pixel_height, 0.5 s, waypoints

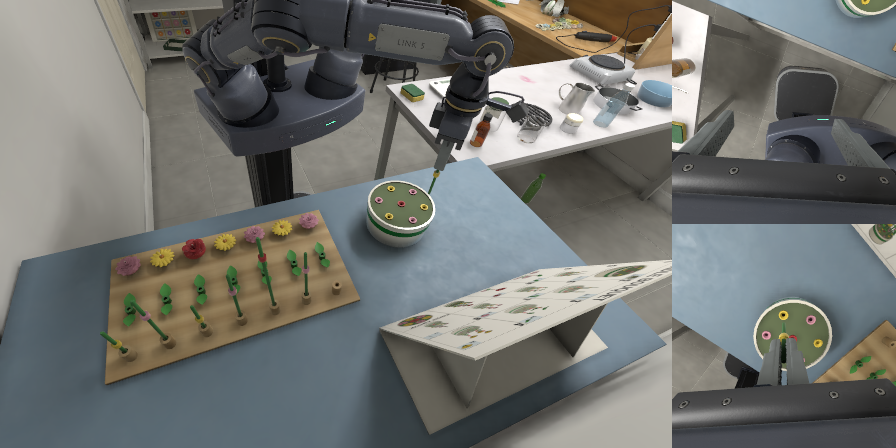R 240 417 527, 0 100 0, -41 0 -91, 5. L 193 281 840, 0 100 0, -81 0 -59, 110. Camera 632, 4 76 64, 100 -6 0

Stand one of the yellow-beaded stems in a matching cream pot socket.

R435175176500500500495 L410028350500500500500
